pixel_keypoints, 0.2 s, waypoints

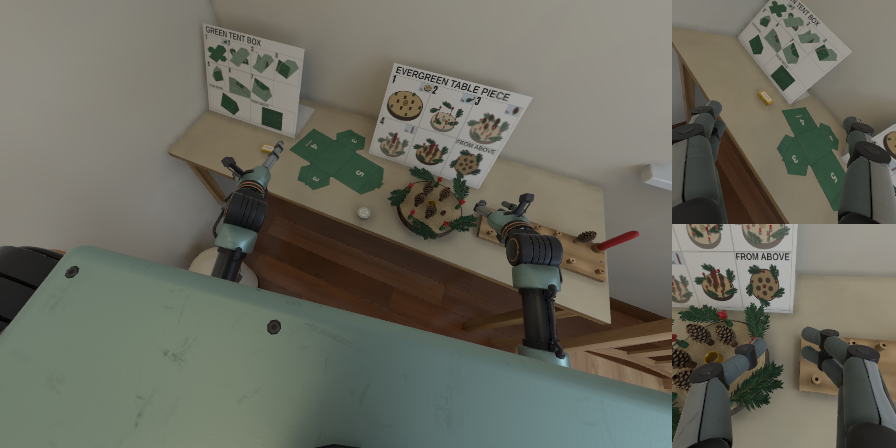R 443 -50 696, 22 -44 87, 96 24 -12, 37, tips 0 -28 146, 12 27 147, -12 27 146. L -211 -172 678, -12 -64 76, 83 -49 -28, 126, tips 0 75 145, 12 -74 147, -12 -74 147. Base. Camera 735, 0 -46 -89

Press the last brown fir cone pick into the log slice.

R683505498659472498683484490t500500500i500499500m500500500 L417439500443382500404427500
